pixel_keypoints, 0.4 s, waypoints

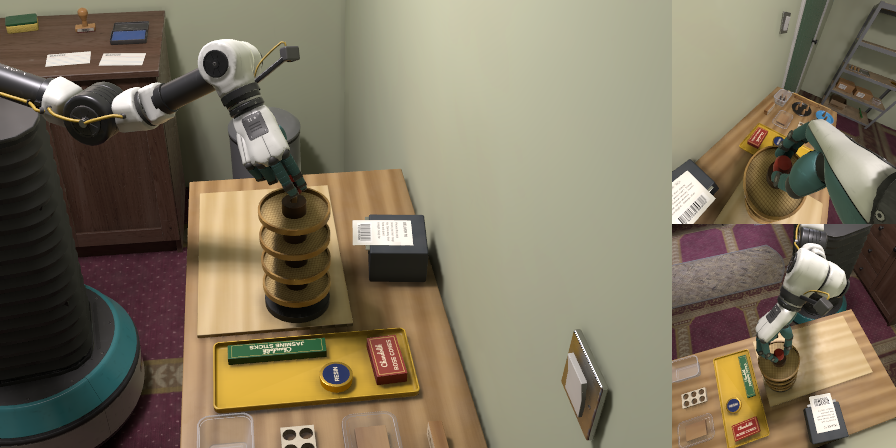R -69 -72 1405, 37 67 64, 22 60 -77, 20, tips 14 29 125, 24 62 125, 6 66 125, -10 42 56, -22 42 51. Base. Camera 1095, 0 -78 -62

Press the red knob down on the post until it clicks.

R427362504457435500459448508t502512497i499495499m500494498r500500500l500500500 B500500500
